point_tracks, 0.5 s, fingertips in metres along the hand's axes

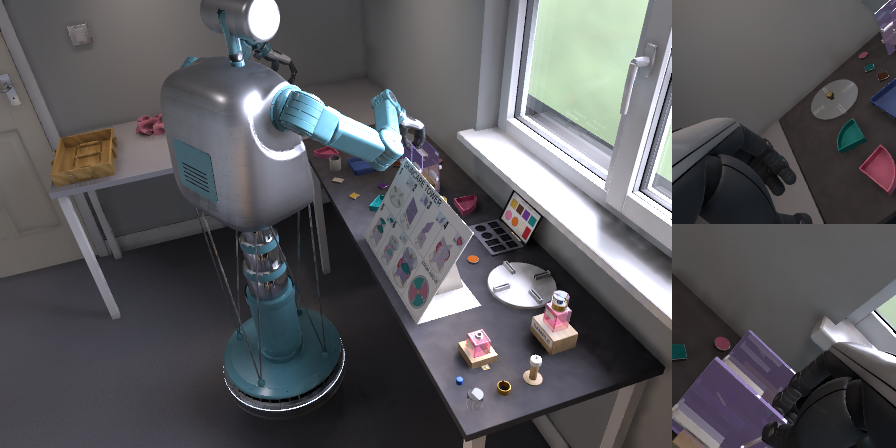R 269 -272 1932, 8 81 58, 95 -24 19, 0, tips 15 38 123, 21 52 125, 4 53 124. L -200 -555 2136, 9 81 59, -93 28 -25, 29, tips 15 -25 124, 21 -69 125, 4 -69 125. Base. Camera 1844, -8 -81 -58
0: (411.1, 114.7, 1.862)
1: (408.5, 146.6, 1.930)
2: (413.8, 145.4, 1.934)
3 thumb: (0.015, 0.038, 0.123)
4 index: (0.021, 0.052, 0.125)
5 middle: (0.004, 0.053, 0.124)
10: (279.5, 50.6, 2.066)
11: (277.9, 82.4, 2.130)
12: (289.9, 79.7, 2.142)
13 thumb: (0.015, -0.025, 0.124)
14 index: (0.021, -0.069, 0.125)
15 middle: (0.004, -0.069, 0.125)
base: (0.000, 0.000, 0.000)

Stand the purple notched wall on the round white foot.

0: (410.9, 99.2, 1.829)
1: (408.3, 132.2, 1.897)
2: (413.7, 131.0, 1.901)
3 thumb: (0.016, 0.047, 0.120)
4 index: (0.020, 0.044, 0.122)
5 middle: (0.004, 0.050, 0.123)
10: (279.4, 50.7, 2.065)
11: (277.9, 82.4, 2.130)
12: (289.9, 79.7, 2.142)
14 index: (0.021, -0.070, 0.125)
